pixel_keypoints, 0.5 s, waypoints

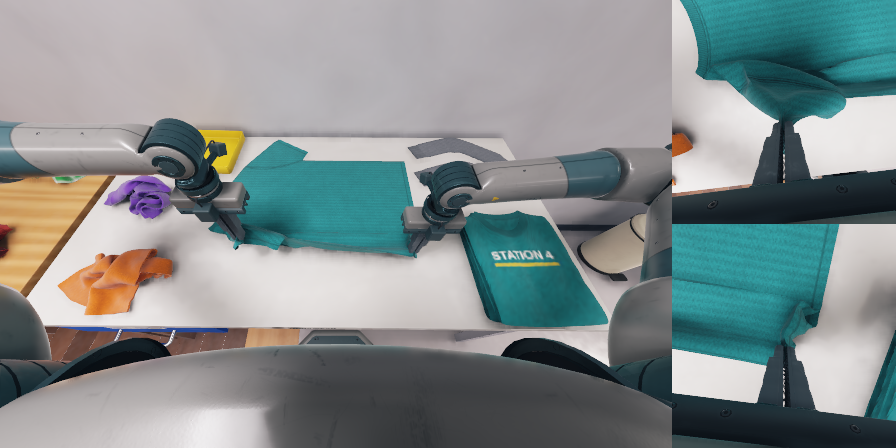R 222 68 637, 0 54 84, 100 1 0, 3. L -246 25 563, 0 54 84, 100 0 0, 4. Base. Head 0 57. Camera 1435, 0 -54 -84

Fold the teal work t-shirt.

R591502500574536499579536499 L381480511405524505399524505 B500500500 E500500
